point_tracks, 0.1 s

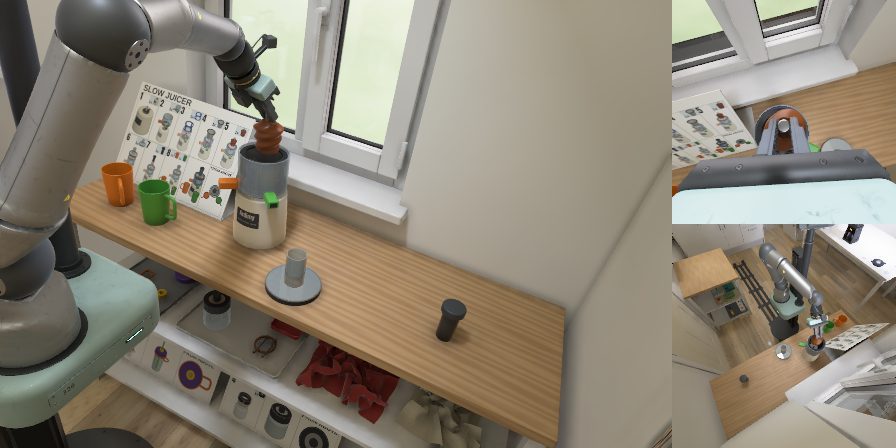R -157 -257 1069, 25 43 86, 79 43 -44, 17. Camera 749, 14 -83 -54
0: (246.2, 76.8, 0.965)
1: (262.1, 110.7, 1.077)
2: (273.5, 115.8, 1.060)

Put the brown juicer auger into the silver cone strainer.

0: (243.3, 76.9, 0.972)
1: (261.7, 111.7, 1.080)
2: (267.9, 114.4, 1.072)
